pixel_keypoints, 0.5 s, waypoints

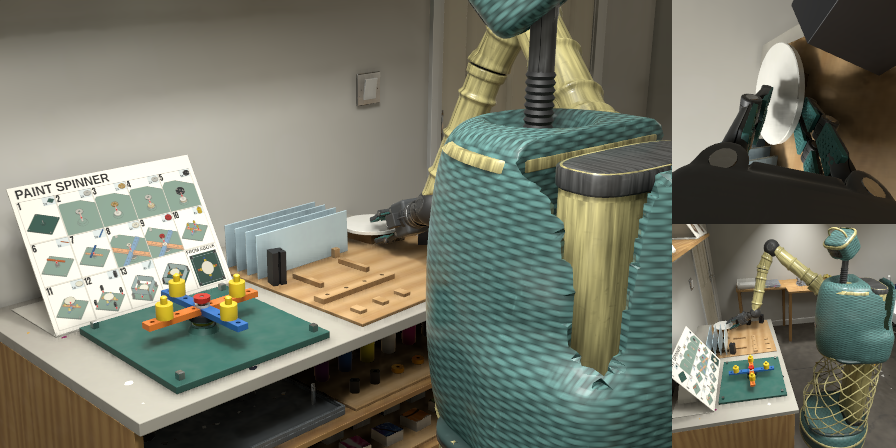R 117 10 2291, -44 20 88, 22 97 -11, 40. Base. Camera 731, -1 -96 -29

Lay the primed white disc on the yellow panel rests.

R572489500545496499549513501 B500500500
